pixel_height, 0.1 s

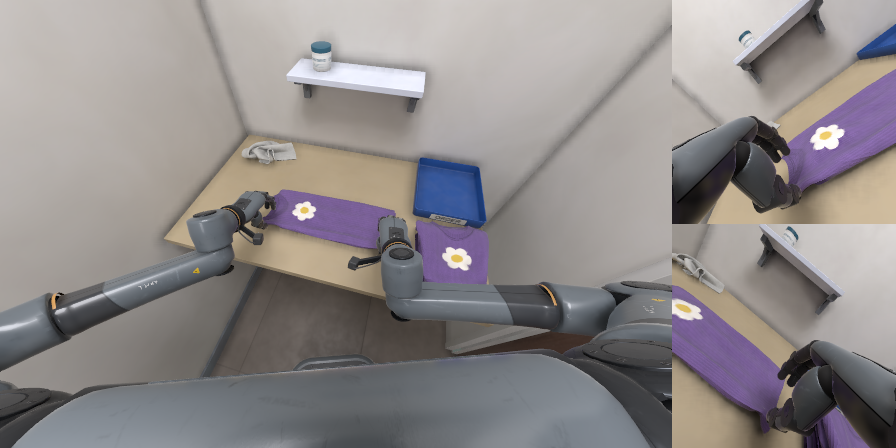R 129 541 330, 5 95 30, 17 -31 94, 42, tips 17 18 124, 26 76 125, 6 76 125, -15 76 121. L -205 542 413, 9 95 30, -19 31 -93, 42, tips 17 -18 123, 26 -76 125, 6 -76 125, -15 -76 121. Base. Head -4 55. Camera 629, 0 82 58, 100 0 0

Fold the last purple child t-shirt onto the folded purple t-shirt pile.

R382234106493491503499t499500500i500501500m500500500r500500500 L266213103492494500500t500501500i500500501m500500499r500500500 B500500500
